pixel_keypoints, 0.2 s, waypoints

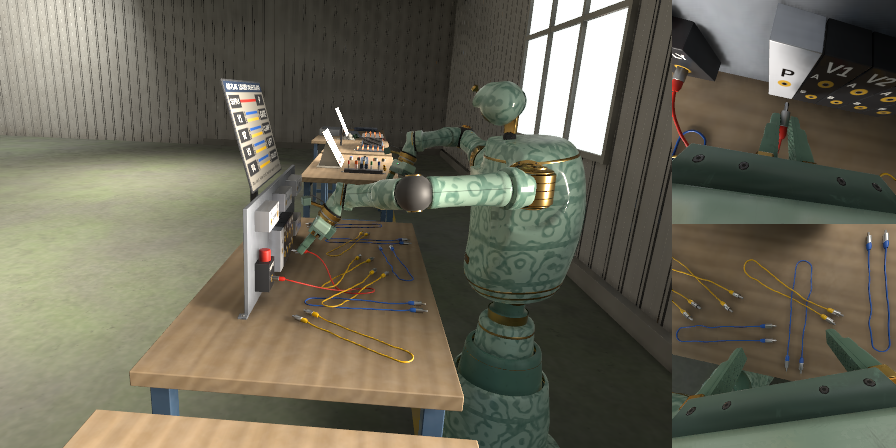R 209 -121 1819, -42 90 12, -32 -27 91, 110. L -103 75 1461, -61 75 26, 9 -26 96, 13. Base. Camera 1429, 4 -96 -27

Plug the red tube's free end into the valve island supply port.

R568408500 L486492497462534493462538502
